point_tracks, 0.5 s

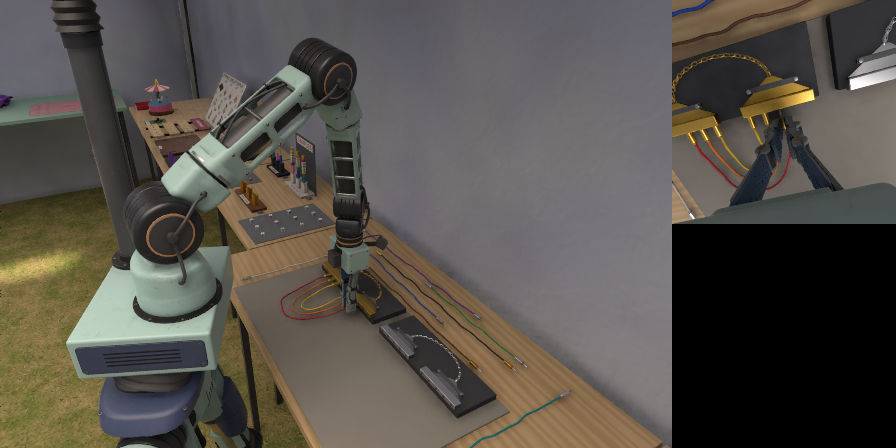R 33 201 1209, 1 88 47, 46 42 -78, 8. Base. Camera 791, -1 -88 -47
0: (348.3, 262.2, 1.153)
1: (345.4, 298.7, 1.220)
2: (350.7, 304.7, 1.198)
base: (0.000, 0.000, 0.000)

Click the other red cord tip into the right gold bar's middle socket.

0: (355.9, 259.4, 1.162)
1: (353.9, 296.2, 1.229)
2: (358.6, 301.2, 1.210)
